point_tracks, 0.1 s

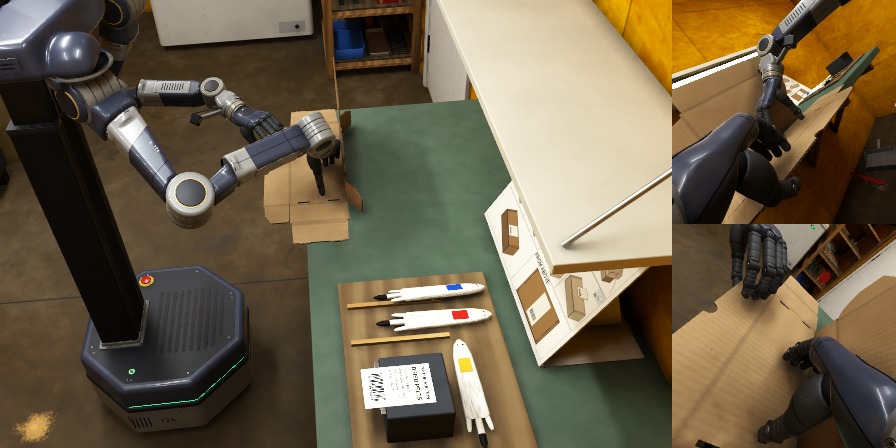R -35 -117 1651, 13 73 68, -3 -68 73, 92, tips 15 -7 124, 22 101 125, 4 100 125, -12 101 121, -28 99 105. L -170 -181 1742, 51 85 15, -51 16 85, 36, tips 15 -22 124, 21 -72 126, 4 -72 126, -12 -73 122, -28 -75 109. Base. Camera 1870, -5 -74 -67
0: (313.1, 134.6, 1.570)
1: (320.7, 189.7, 1.610)
2: (320.1, 160.8, 1.692)
3: (0.015, -0.007, 0.124)
4: (0.022, 0.101, 0.125)
5: (0.004, 0.100, 0.125)
6: (-0.012, 0.101, 0.121)
7: (-0.028, 0.099, 0.105)
10: (243.6, 111.3, 1.724)
11: (263.8, 154.8, 1.766)
12: (273.1, 149.5, 1.719)
13: (0.015, -0.022, 0.124)
14: (0.021, -0.072, 0.126)
15: (0.004, -0.072, 0.126)
16: (-0.012, -0.073, 0.122)
17: (-0.028, -0.075, 0.109)
base: (0.000, 0.000, 0.000)

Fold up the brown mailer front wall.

0: (314.1, 140.4, 1.582)
1: (320.8, 194.8, 1.622)
2: (320.3, 166.9, 1.703)
3: (0.018, -0.001, 0.126)
4: (0.022, 0.100, 0.125)
5: (0.002, 0.109, 0.125)
7: (-0.028, 0.101, 0.105)
10: (248.2, 107.9, 1.716)
11: (267.7, 151.7, 1.761)
12: (277.6, 146.8, 1.714)
